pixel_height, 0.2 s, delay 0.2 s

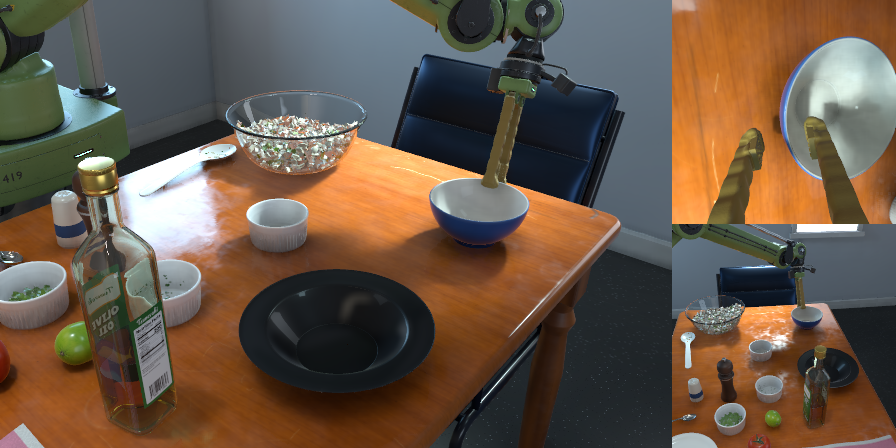R 259 452 963, -20 91 -35, -47 -41 -79, 39. Camera 523, 0 49 87, 100 0 0

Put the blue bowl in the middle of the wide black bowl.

R493181065500500500461
